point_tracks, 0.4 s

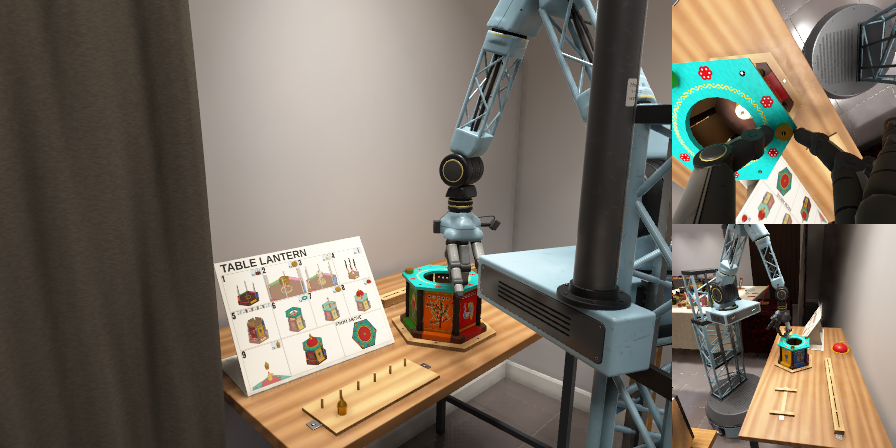R 310 138 1201, 2 98 22, 4 22 -98, 26, tips 0 -26 176, 30 125 157, 0 24 178, -30 118 162. Base. Camera 1377, -2 -98 -21
0: (458.2, 231.3, 1.175)
1: (453.9, 274.1, 1.223)
2: (459.1, 280.1, 1.178)
3: (0.000, -0.026, 0.176)
4: (0.030, 0.125, 0.157)
5: (0.000, 0.024, 0.178)
6: (-0.030, 0.118, 0.162)
base: (0.000, 0.000, 0.000)

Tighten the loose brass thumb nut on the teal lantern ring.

0: (458.2, 231.9, 1.176)
1: (455.4, 276.0, 1.214)
2: (457.8, 279.3, 1.189)
3: (0.000, -0.021, 0.175)
4: (0.030, 0.124, 0.157)
5: (0.000, 0.016, 0.177)
6: (-0.030, 0.124, 0.156)
